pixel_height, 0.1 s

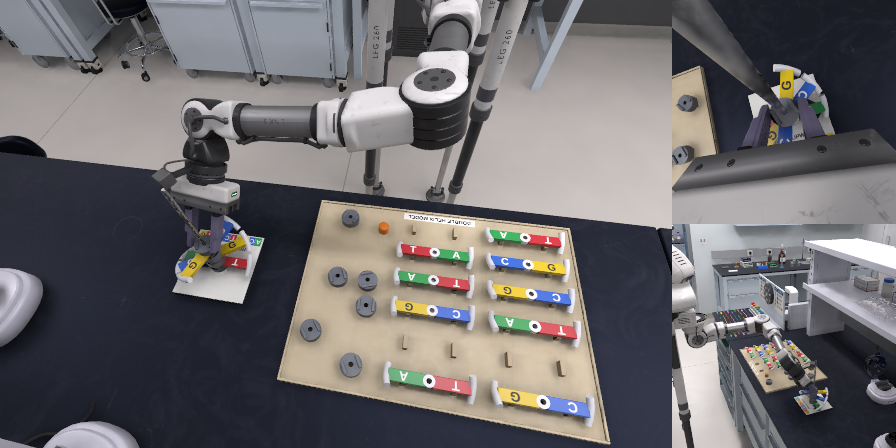R -282 562 325, -20 77 -61, -95 -1 30, 38. Base. Camera 668, -5 84 53, 100 6 0

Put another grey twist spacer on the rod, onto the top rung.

R204243101500500500490
